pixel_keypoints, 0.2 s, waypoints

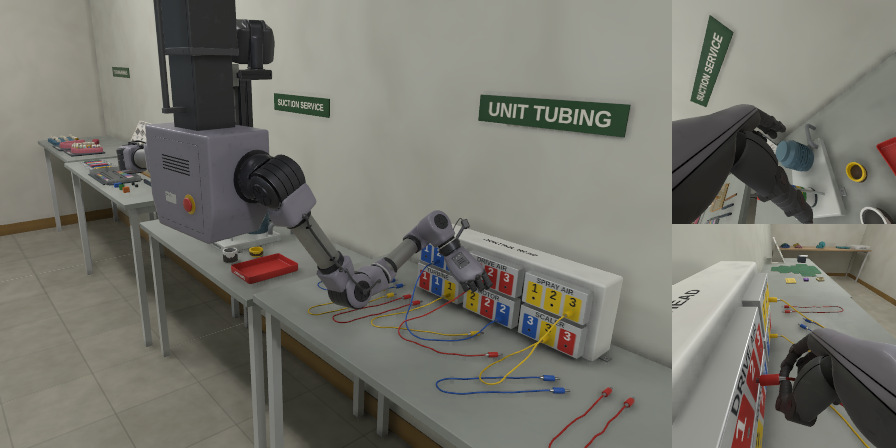R 412 180 1450, 46 73 51, 33 39 -86, 0, tips 15 39 106, 21 51 109, 5 44 67, -12 41 58, -27 37 54. L -346 -184 1976, -19 80 57, -59 37 -72, 96, tips 15 12 123, 26 -105 124, 5 -106 125, -16 -106 122, -40 -102 103. Base. Camera 730, 1 -95 -31

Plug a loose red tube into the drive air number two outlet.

R630548500642590500646595500t503513494i499485490m500500498r500500500l500501498 L413386500 B500500500
